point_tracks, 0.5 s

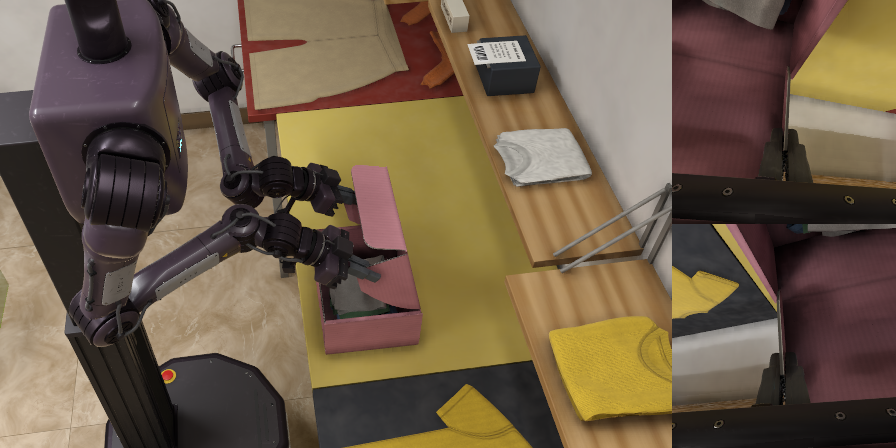R 73 98 1453, 84 37 40, 4 -77 63, 3. L 47 -55 1587, 80 18 57, -31 -69 66, 3. Base. Camera 1397, -1 -66 -75
0: (320.7, 250.9, 1.405)
1: (372.2, 277.6, 1.446)
2: (372.3, 268.1, 1.460)
10: (311.0, 185.6, 1.519)
11: (355.0, 193.9, 1.595)
12: (358.5, 201.0, 1.580)
base: (0.000, 0.000, 0.000)

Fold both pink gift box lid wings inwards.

0: (299.1, 272.5, 1.447)
1: (356.8, 289.0, 1.469)
2: (356.9, 278.4, 1.483)
10: (290.9, 208.7, 1.561)
11: (341.1, 206.0, 1.618)
12: (344.5, 213.3, 1.600)
